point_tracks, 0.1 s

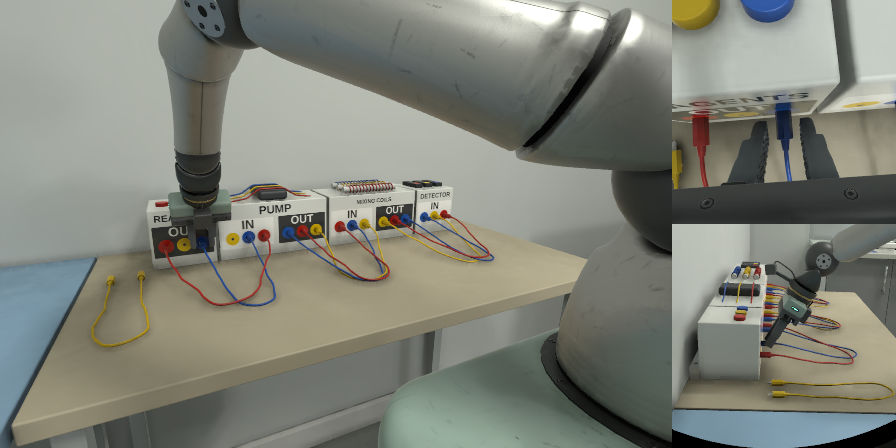R -287 36 769, -21 73 66, 91 -10 40, 26. Camera 1072, 1 -97 -25
0: (199.2, 196.5, 0.690)
1: (189.9, 241.2, 0.760)
2: (212.7, 238.5, 0.778)

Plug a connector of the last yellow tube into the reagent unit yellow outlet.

0: (199.0, 191.9, 0.682)
1: (189.7, 237.4, 0.752)
2: (212.6, 234.9, 0.770)
